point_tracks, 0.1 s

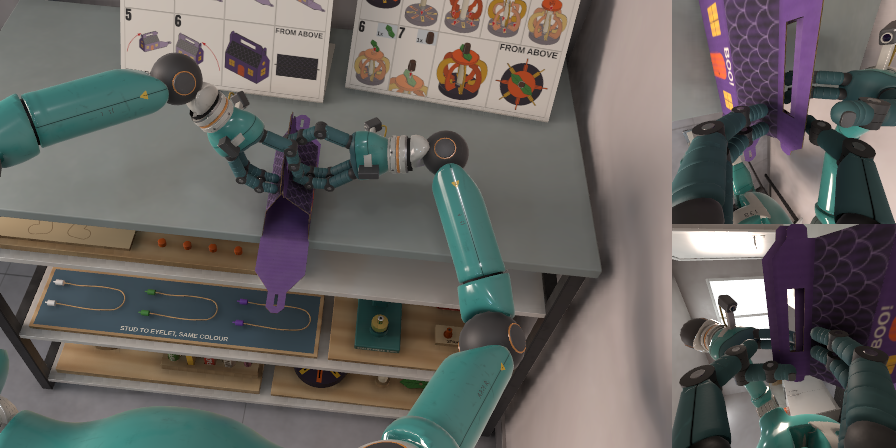R -60 -109 1120, -99 0 17, 14 62 77, 59, tips 0 -38 145, 12 37 147, -12 38 147. L -86 -78 1114, 59 54 60, 80 -31 -51, 34, tips 0 26 146, 12 -26 147, -12 -25 147. Base. Camera 970, 5 -61 -79
0: (371.7, 154.2, 1.100)
1: (293.4, 138.3, 1.090)
2: (302.1, 172.2, 1.151)
3: (0.000, -0.038, 0.145)
4: (0.012, 0.037, 0.147)
5: (-0.012, 0.038, 0.147)
10: (230.9, 128.5, 1.041)
11: (294.8, 168.8, 1.100)
12: (269.0, 180.4, 1.128)
13: (0.000, 0.026, 0.146)
14: (0.012, -0.026, 0.147)
15: (-0.012, -0.025, 0.147)
base: (0.000, 0.000, 0.000)

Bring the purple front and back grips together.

0: (371.5, 154.3, 1.100)
1: (293.2, 138.2, 1.090)
2: (301.9, 172.3, 1.151)
3: (0.000, -0.039, 0.145)
5: (-0.012, 0.039, 0.147)
10: (237.8, 127.1, 1.037)
11: (295.0, 171.4, 1.104)
12: (271.2, 179.8, 1.125)
13: (0.000, 0.022, 0.145)
14: (0.012, -0.022, 0.146)
15: (-0.012, -0.021, 0.146)
